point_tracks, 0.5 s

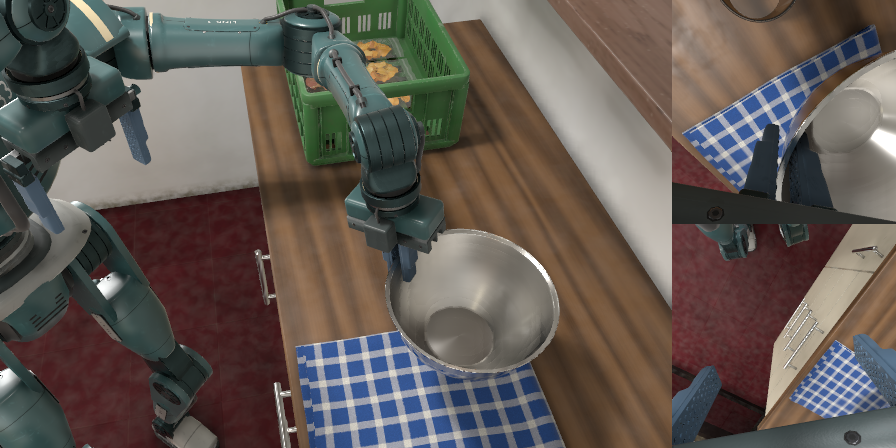R -250 -41 637, 1 66 75, 56 -63 54, 110. L 86 58 791, 16 72 68, 82 28 -49, 10. Camera 1701, -1 -66 -75
0: (55.7, 89.6, 0.546)
1: (46.3, 222.5, 0.602)
2: (142.1, 148.6, 0.672)
10: (391.6, 199.0, 0.710)
11: (411.2, 271.1, 0.784)
12: (390.7, 263.7, 0.799)

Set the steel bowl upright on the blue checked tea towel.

0: (55.5, 89.3, 0.546)
1: (46.2, 222.3, 0.602)
2: (142.0, 148.4, 0.672)
10: (367.0, 249.6, 0.720)
11: (383.1, 318.4, 0.792)
12: (371.6, 311.3, 0.804)
